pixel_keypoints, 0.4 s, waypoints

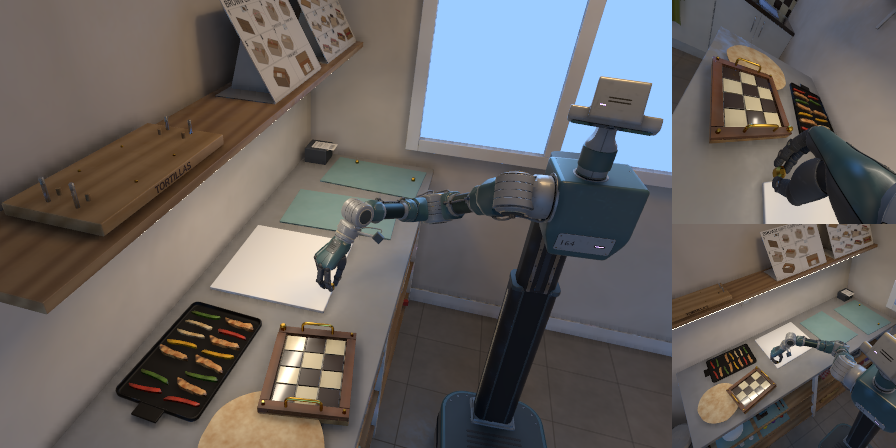R -12 174 1382, -3 85 53, -73 34 -59, 10, tips 15 34 125, 24 59 126, 6 59 125, -10 42 56, -22 42 51. Base. Camera 1009, 3 -84 -53

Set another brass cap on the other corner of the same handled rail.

R496538500498586498492591502t501512497i499493498m500496498r500500501l501500500 B544510560
